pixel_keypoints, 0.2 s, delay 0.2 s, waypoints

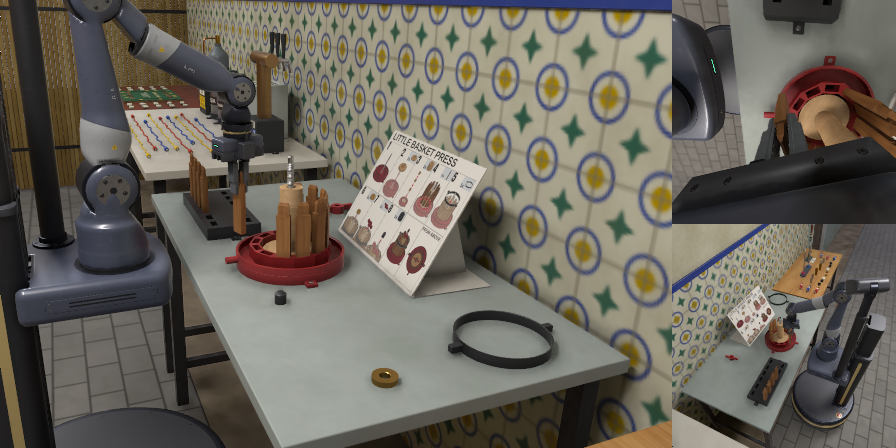R -224 -83 1450, -3 94 34, 73 -21 65, 13. Base. Camera 587, 3 -94 -33

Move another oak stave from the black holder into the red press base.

R423377454420459456429455455 B500500500
